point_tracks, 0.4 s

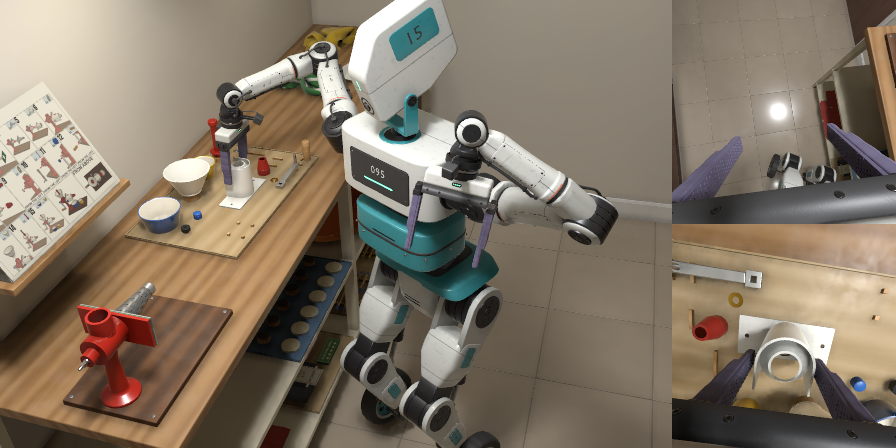R -306 -158 2360, -1 81 59, -37 54 -75, 89. L 215 55 1559, -16 91 39, -94 -26 23, 128. Base. Camera 1264, -7 -82 -56
0: (232.0, 137.0, 2.289)
1: (243.1, 162.7, 2.400)
2: (226.3, 180.3, 2.319)
10: (454.3, 195.4, 1.512)
11: (406.3, 240.7, 1.576)
12: (477.5, 260.2, 1.542)
base: (0.000, 0.000, 0.000)

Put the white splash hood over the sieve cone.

0: (232.6, 139.5, 2.294)
1: (240.5, 168.2, 2.390)
2: (230.0, 179.3, 2.339)
10: (454.3, 195.6, 1.512)
11: (406.3, 240.8, 1.576)
12: (477.5, 260.4, 1.542)
